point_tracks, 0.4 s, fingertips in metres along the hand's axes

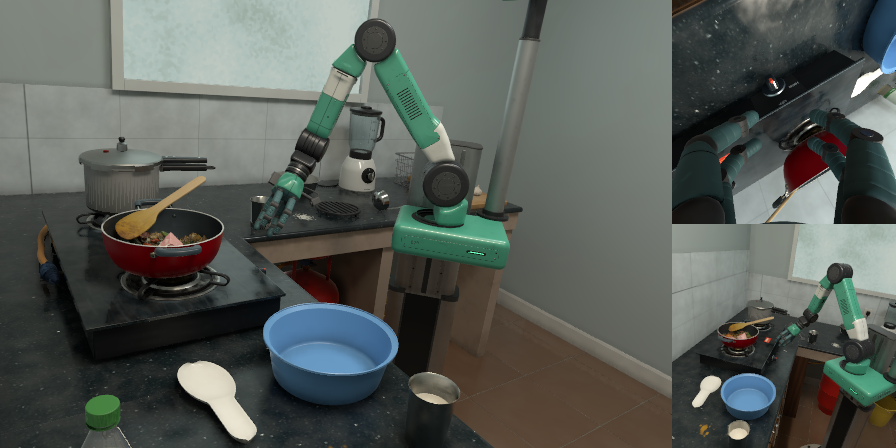R -172 9 1300, -44 86 -26, 33 -11 -94, 56, tips 18 -36 147, 18 36 147, -18 36 147, -18 -36 147. Camera 590, 11 -94 -31
0: (288.3, 186.1, 1.331)
1: (263.0, 228.0, 1.336)
2: (269.3, 224.9, 1.264)
3 thumb: (0.018, -0.036, 0.147)
4 index: (0.018, 0.036, 0.147)
5 middle: (-0.018, 0.036, 0.147)
6 ring: (-0.018, -0.036, 0.147)

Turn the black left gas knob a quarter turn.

0: (268.7, 206.6, 1.369)
1: (258.4, 253.3, 1.349)
2: (269.0, 244.2, 1.288)
4 index: (0.018, 0.037, 0.147)
6 ring: (-0.018, -0.037, 0.146)
